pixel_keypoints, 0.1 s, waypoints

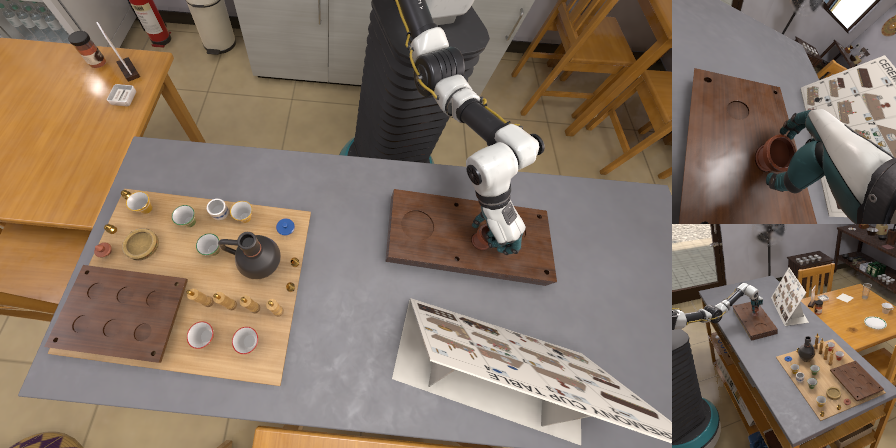R 378 27 757, -3 40 91, 70 66 -27, 64, tips 15 7 124, 24 86 125, 6 86 125, -10 40 59, -22 41 54. Base. Camera 791, 3 -40 -91

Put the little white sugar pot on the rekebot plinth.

R685474460640489468671528464t500499500i500501500m500501500r500500505l500499505 B500501500
